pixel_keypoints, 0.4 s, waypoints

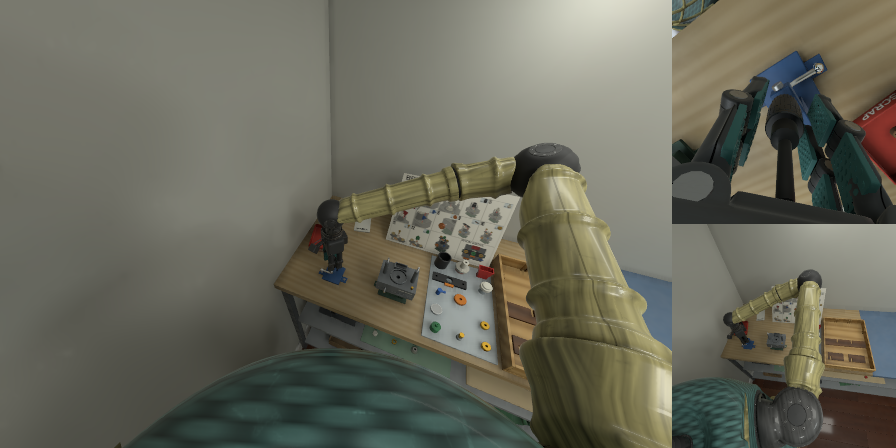R -12 132 812, 0 69 72, -34 -68 65, 38. Base. Head 3 46. Camera 1665, 0 -69 -72

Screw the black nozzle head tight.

R495521500503556514488549486 B500500500
